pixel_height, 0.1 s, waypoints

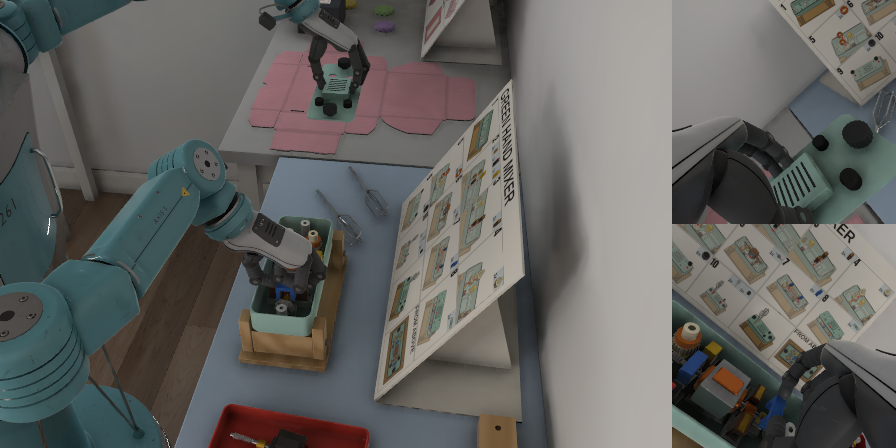R -75 664 636, -1 100 4, 98 2 -21, 11, tips 18 28 107, 23 64 109, 7 45 63. L -3 621 1124, 1 100 -3, -99 2 15, 41, tips 15 -19 124, 24 -75 125, 6 -75 125. Base. Camera 768, -1 65 76, 100 1 0

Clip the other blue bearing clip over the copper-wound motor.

R285298088503504499489t503517491i499485491m500500501 L336082147500500500486t503461486i498521495m499520493 B500500500
